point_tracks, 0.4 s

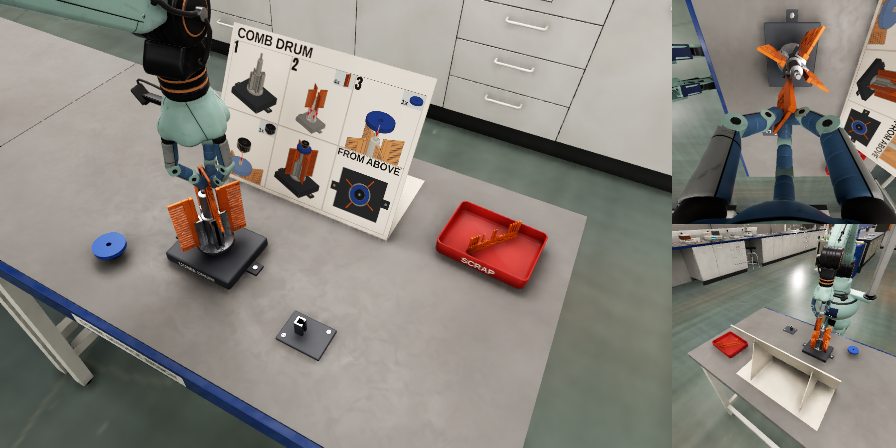R -188 -68 730, 0 68 73, 86 -37 35, 0, tips 0 -10 146, 5 4 145, -5 4 145. Base. Camera 704, 1 -68 -73
0: (190.3, 108.0, 0.642)
1: (201.0, 179.6, 0.726)
2: (213.9, 174.9, 0.733)
3: (0.000, -0.010, 0.146)
4: (0.005, 0.004, 0.145)
5: (-0.005, 0.004, 0.145)
base: (0.000, 0.000, 0.000)

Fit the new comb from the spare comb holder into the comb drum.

0: (192.9, 112.0, 0.646)
1: (196.6, 184.4, 0.728)
2: (219.2, 176.4, 0.741)
3: (0.000, 0.009, 0.134)
4: (-0.017, -0.010, 0.127)
5: (0.016, -0.010, 0.127)
